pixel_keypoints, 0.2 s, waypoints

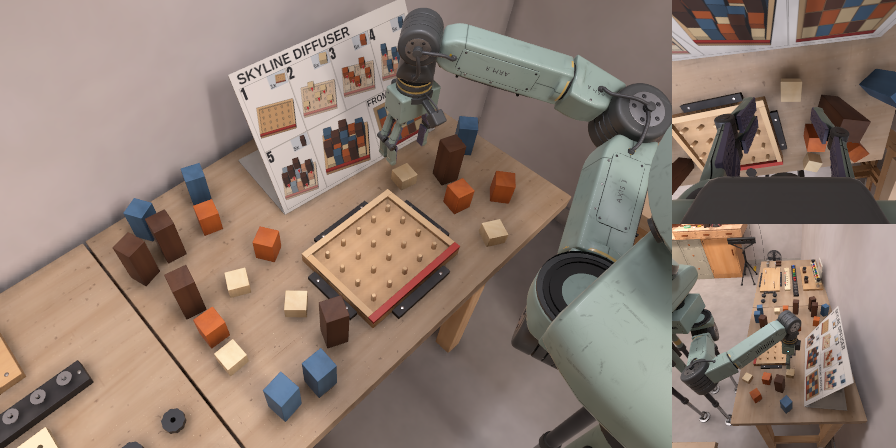R 138 -157 1058, 0 59 81, 86 -41 30, 70. Base. Camera 1749, 0 -59 -81

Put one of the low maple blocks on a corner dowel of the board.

R577329535553407533585384530 B500500500
